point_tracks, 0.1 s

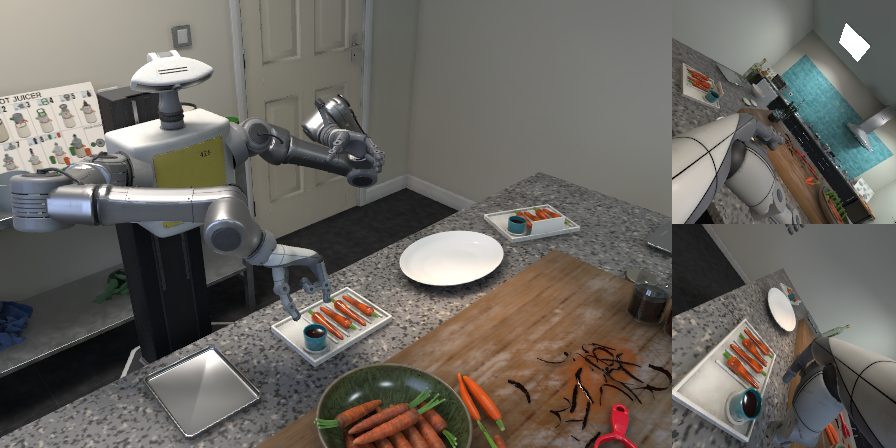R -49 154 1093, 29 93 23, 80 -37 48, 36, tips 13 15 134, 17 87 135, 7 47 80, -11 43 71. L 44 -163 1402, -7 55 -83, -100 -8 3, 104, tips 9 10 133, 25 -112 135, 6 -113 135, -11 -113 131. Base. Camera 777, 1 -87 -49
0: (290.0, 245.7, 1.065)
1: (297.3, 309.8, 1.079)
2: (321.4, 297.0, 1.106)
3: (0.013, 0.015, 0.134)
4: (0.017, 0.087, 0.135)
5: (0.007, 0.047, 0.080)
6: (-0.011, 0.043, 0.071)
10: (355.2, 136.0, 1.502)
11: (327.9, 154.7, 1.404)
12: (378.1, 158.8, 1.400)
13: (0.009, 0.010, 0.133)
14: (0.025, -0.112, 0.135)
15: (0.006, -0.113, 0.135)
16: (-0.011, -0.113, 0.131)
base: (0.000, 0.000, 0.000)

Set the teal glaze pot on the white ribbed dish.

0: (275.6, 231.4, 1.049)
1: (282.8, 296.7, 1.064)
2: (307.9, 283.9, 1.091)
3: (0.013, 0.014, 0.134)
4: (0.017, 0.088, 0.135)
10: (355.1, 135.9, 1.502)
11: (327.9, 154.7, 1.405)
12: (378.1, 158.7, 1.401)
